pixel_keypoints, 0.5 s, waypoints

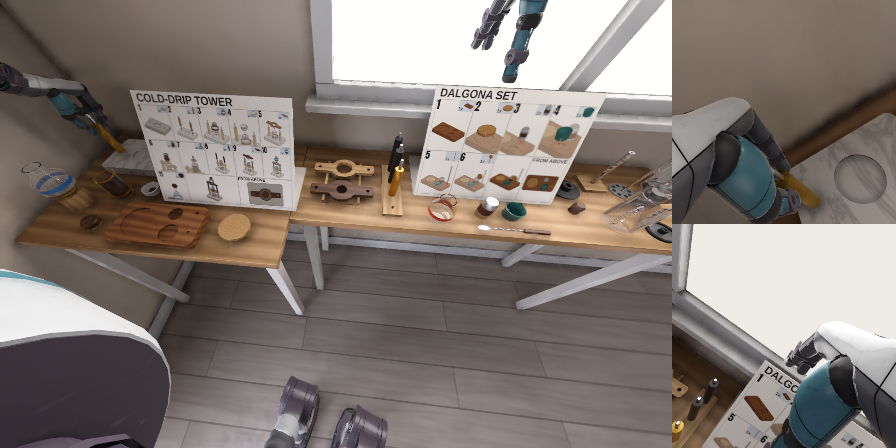R 294 -313 412, -1 55 83, 1 -83 55, 119, tips 21 -14 152, 30 130 154, 6 130 155. L -757 -314 709, 0 55 84, -11 83 -55, 11, tips 22 -34 154, 24 -76 155, 9 -55 87. Base. Camera 554, 0 -55 -83

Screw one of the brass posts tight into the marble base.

R709116499t500500500m500500500 L222290498261356497260347500t500504500i498491500m500500504 B500500500
